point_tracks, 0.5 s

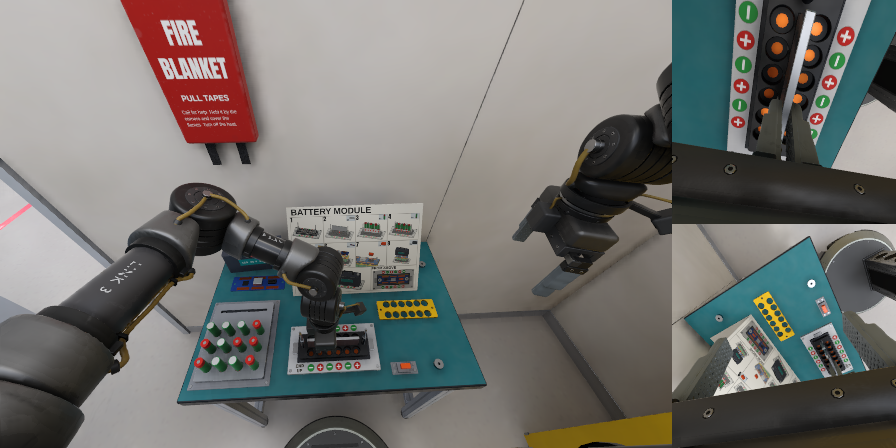R 344 63 419, 0 71 70, -25 68 -69, 110. L -20 311 637, 5 72 69, 3 69 -72, 6. Base. Head -2 45. Camera 715, 0 -71 -70
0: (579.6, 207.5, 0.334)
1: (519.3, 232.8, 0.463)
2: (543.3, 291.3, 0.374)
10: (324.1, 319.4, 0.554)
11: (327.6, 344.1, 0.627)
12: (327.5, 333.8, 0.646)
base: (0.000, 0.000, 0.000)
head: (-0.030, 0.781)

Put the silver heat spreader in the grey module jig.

0: (579.3, 207.4, 0.334)
1: (519.1, 232.7, 0.463)
2: (543.0, 291.3, 0.374)
10: (324.2, 318.3, 0.558)
11: (327.9, 342.3, 0.632)
12: (327.4, 334.6, 0.647)
